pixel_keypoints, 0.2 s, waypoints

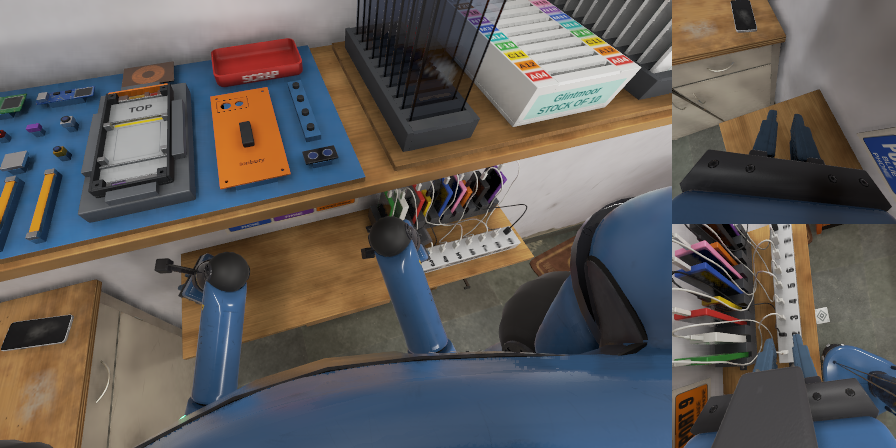R 209 59 734, 49 16 86, 35 86 -37, 26. L -349 139 699, -67 23 71, 25 -83 50, 22. Base. Camera 839, 0 -52 -86

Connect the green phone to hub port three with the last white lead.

R568537472578527477586552479 L367587490353581491345606491 B500500500
